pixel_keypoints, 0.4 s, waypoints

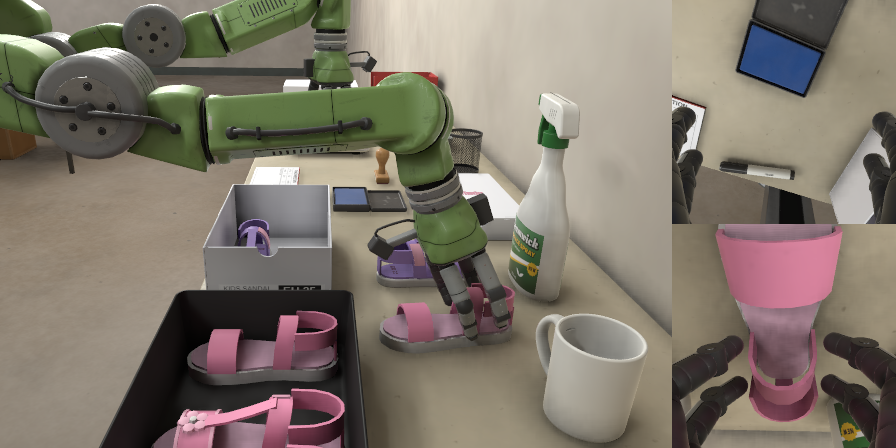R 166 101 677, 36 85 40, -13 -37 92, 59, tips 18 -37 146, 18 37 146, -18 37 146, -18 -38 146. L -12 -174 1051, -2 93 38, 36 36 -86, 126, tips 18 74 147, 18 -74 147, -18 -74 147, -18 74 147. Camera 384, 1 -93 -38

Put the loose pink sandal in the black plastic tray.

R607497500645642510626602491t500507500i500493500m500492500r500508500 L493264500
